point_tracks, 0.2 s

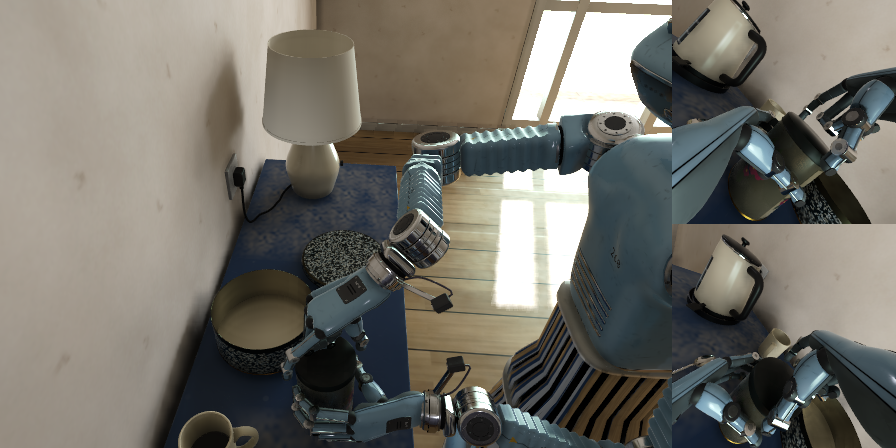R -16 215 729, -2 77 64, -90 26 -34, 69, tips 16 26 127, 16 156 127, 7 68 77, -9 63 66, -21 61 58. L -12 262 767, -56 -46 69, 83 -34 45, 97, tips 16 -33 129, 25 -146 128, 7 -146 127, -11 -146 122, -28 -143 107. Camera 776, 2 -77 -64
0: (325.0, 308.2, 0.652)
1: (349.7, 346.6, 0.744)
2: (299.2, 366.8, 0.714)
3: (0.016, 0.026, 0.127)
4: (0.016, 0.156, 0.127)
5: (0.007, 0.068, 0.077)
6: (-0.009, 0.063, 0.066)
7: (-0.021, 0.061, 0.058)
10: (371.4, 432.9, 0.684)
11: (355.6, 361.4, 0.793)
12: (297.9, 395.6, 0.741)
13: (0.016, -0.033, 0.129)
14: (0.025, -0.146, 0.128)
15: (0.007, -0.146, 0.127)
16: (-0.011, -0.146, 0.122)
17: (-0.028, -0.143, 0.107)

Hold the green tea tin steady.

0: (324.8, 306.2, 0.650)
1: (350.1, 344.7, 0.742)
2: (298.4, 365.3, 0.711)
3: (0.016, 0.022, 0.125)
4: (0.016, 0.155, 0.127)
5: (0.007, 0.069, 0.080)
6: (-0.009, 0.063, 0.069)
7: (-0.020, 0.061, 0.061)
10: (371.3, 432.9, 0.684)
11: (352.2, 363.4, 0.790)
12: (301.7, 393.3, 0.744)
13: (0.016, -0.037, 0.130)
14: (0.025, -0.141, 0.129)
15: (0.006, -0.143, 0.127)
16: (-0.011, -0.144, 0.123)
